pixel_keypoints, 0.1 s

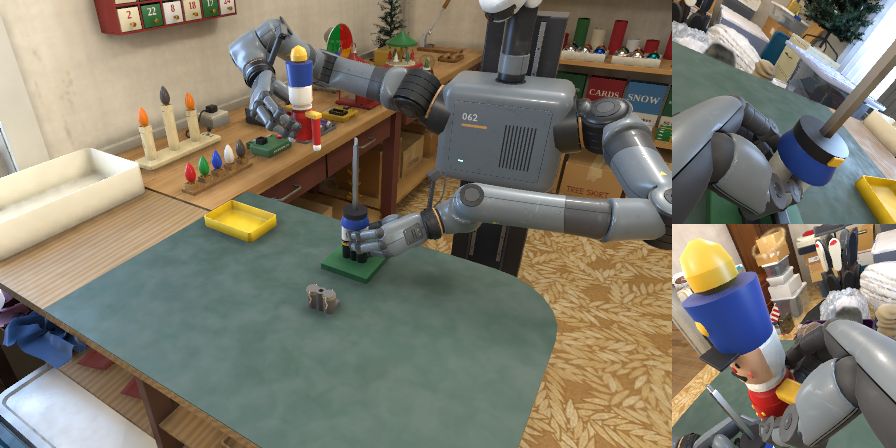R -70 -197 937, 76 65 1, -40 48 -78, 42, tips 17 17 124, 26 76 125, 6 76 125, -14 43 56. L 43 22 988, -79 8 61, 52 -44 73, 14, tips 16 -30 124, 25 -60 125, 6 -60 124, -14 -43 56. Camera 604, -1 -86 -51

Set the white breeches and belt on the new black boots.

R416287500468341494457353506t501514498i500494499m500493498r500500500 L571510501523512498517521503t500501500i500499500m500499500r500500500
